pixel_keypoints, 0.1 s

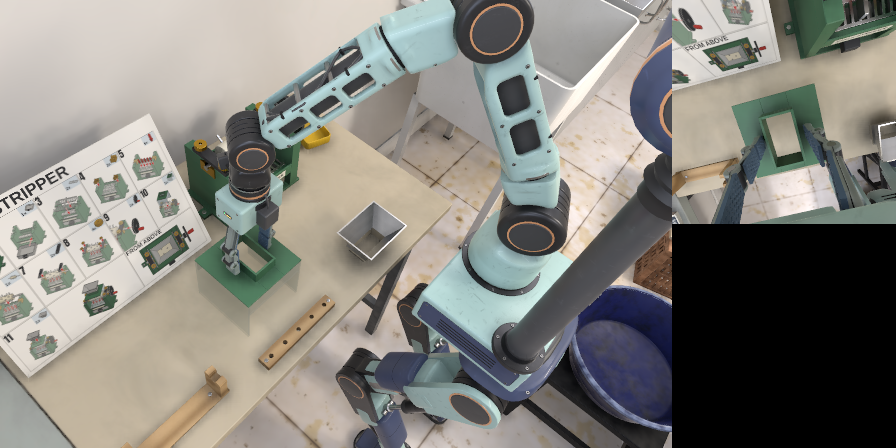R -159 50 988, -13 59 80, 64 -56 53, 68. Base. Camera 1749, 13 -59 -80

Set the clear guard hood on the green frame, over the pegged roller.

R413480501403551511422528490 B500500500
